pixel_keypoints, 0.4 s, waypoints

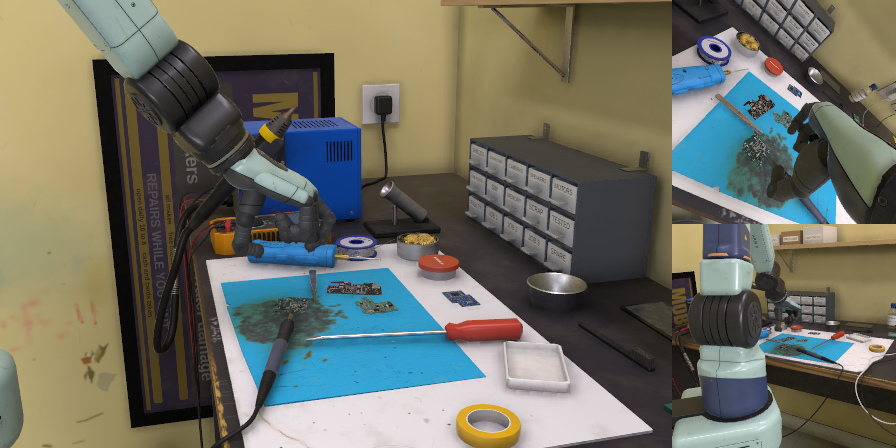R -61 39 860, 2 96 29, 97 -9 23, 30, tips 16 16 108, 16 79 108, 6 43 74, -10 40 66, -21 39 59. Camera 357, -1 -96 -28

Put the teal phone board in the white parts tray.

R441426523423570529468570512t500500500i500500500m500500500r500500500l501500500
